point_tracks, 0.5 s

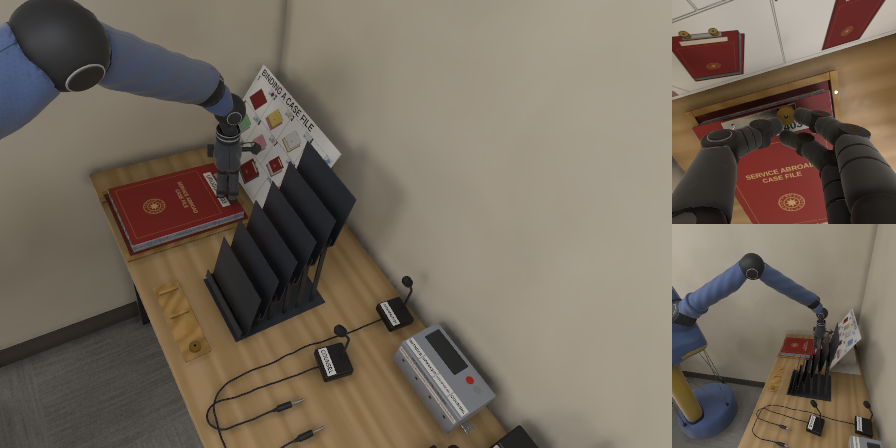R -304 -95 1319, -20 66 72, 23 75 -62, 3, tips 0 -13 174, 15 21 179, -15 4 173. Base. Camera 1014, 18 -66 -73
0: (226.2, 155.0, 1.233)
1: (224.1, 185.4, 1.327)
2: (224.8, 191.3, 1.312)
3: (0.000, -0.013, 0.174)
4: (0.015, 0.021, 0.179)
5: (-0.015, 0.004, 0.173)
base: (0.000, 0.000, 0.000)

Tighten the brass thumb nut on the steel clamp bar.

0: (230.1, 155.7, 1.238)
1: (231.9, 187.5, 1.331)
2: (226.0, 190.3, 1.319)
3: (0.000, -0.006, 0.171)
4: (0.015, 0.006, 0.174)
5: (-0.015, 0.007, 0.174)
base: (0.001, -0.001, 0.000)
